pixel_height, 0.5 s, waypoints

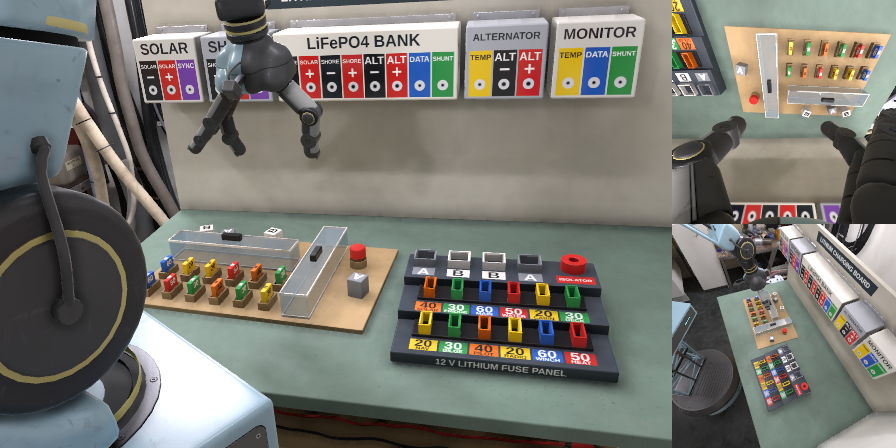R -117 257 894, 7 97 23, -95 0 30, 103, tips 0 -64 176, 30 122 159, 0 62 178, -30 122 159. Camera 527, -3 41 91, 100 6 0

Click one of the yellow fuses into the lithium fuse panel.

R291144264496530502471t500514500i500502498m500482500r500502498
